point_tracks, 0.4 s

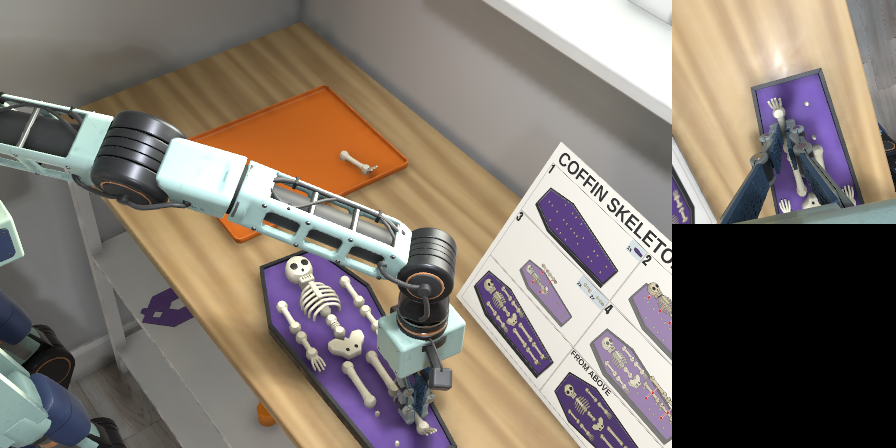R 107 250 1274, 0 72 69, -88 33 -34, 8. Base. Camera 1930, 1 -70 -71
0: (418.0, 350.4, 1.191)
1: (421.4, 401.1, 1.279)
2: (403.9, 409.2, 1.269)
base: (0.000, 0.000, 0.000)

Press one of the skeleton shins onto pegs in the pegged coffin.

0: (416.7, 357.2, 1.201)
1: (417.8, 408.1, 1.288)
2: (405.3, 414.0, 1.281)
